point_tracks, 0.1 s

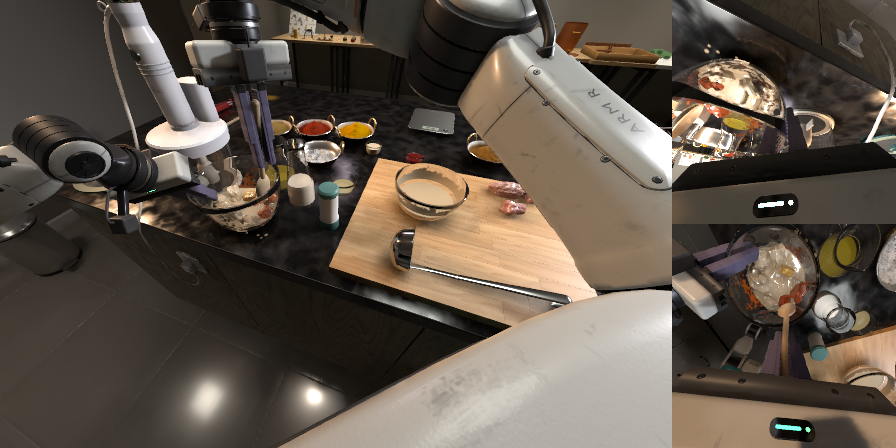R -131 -120 409, 2 79 61, 78 -39 49, 10. L -299 -65 523, 8 9 99, -96 27 5, 11. Base. Head -22 47. Camera 401, 0 -68 -73
0: (246.1, 79.6, 0.336)
1: (255.3, 159.5, 0.402)
2: (270.9, 155.3, 0.416)
10: (163.6, 181.3, 0.404)
11: (200.6, 197.1, 0.524)
12: (212.9, 193.5, 0.522)
base: (0.000, 0.000, 0.000)
head: (-0.384, 0.821)

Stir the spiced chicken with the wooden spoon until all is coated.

0: (245.0, 89.8, 0.339)
1: (260.3, 167.1, 0.405)
2: (270.9, 163.7, 0.415)
10: (163.6, 181.7, 0.405)
11: (203.4, 196.7, 0.524)
12: (211.2, 194.3, 0.523)
